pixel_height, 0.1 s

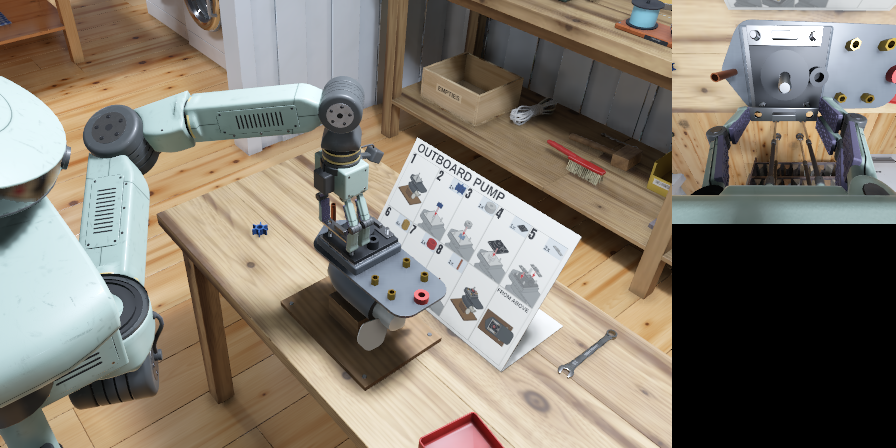R 12 738 899, 0 100 0, 61 0 -79, 84. Base. Camera 1008, 0 63 78, 100 0 0

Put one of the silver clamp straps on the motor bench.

R332218285500497500492 B500500500
